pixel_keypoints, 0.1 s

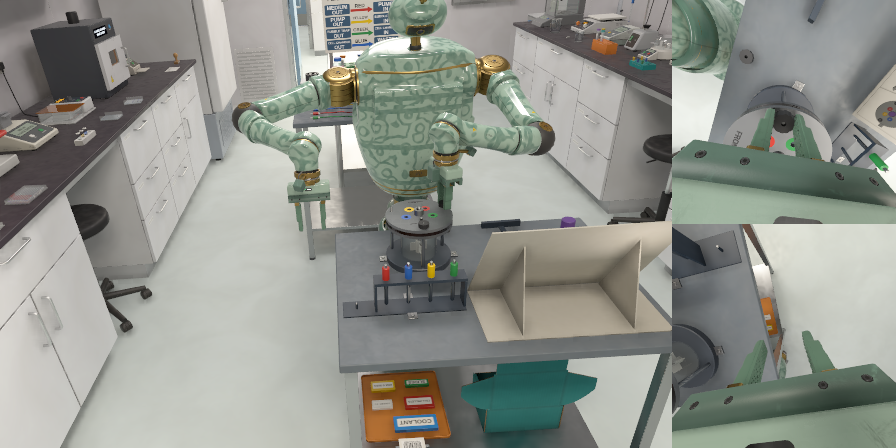R -65 4 1381, 8 95 30, -100 8 0, 50. L 302 -61 1417, 7 87 49, 25 46 -85, 27. Base. Camera 821, -7 -87 -49

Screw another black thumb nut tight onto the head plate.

R471437500 L608408500606470509605464493 B500500500
